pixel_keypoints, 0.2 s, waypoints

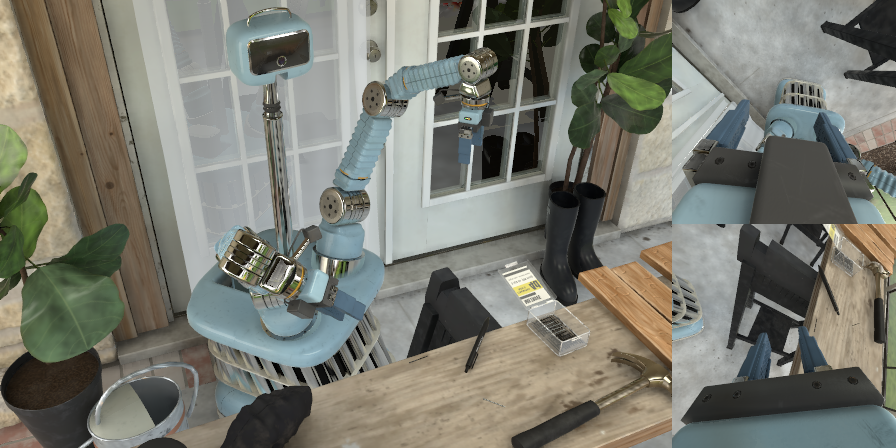R 21 152 1182, 72 44 54, 64 -12 -76, 40. L 342 -189 1718, 4 82 57, -44 52 -73, 94. Camera 1766, -4 -82 -57

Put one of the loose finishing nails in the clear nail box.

R486634482540643477554666469 L636323501
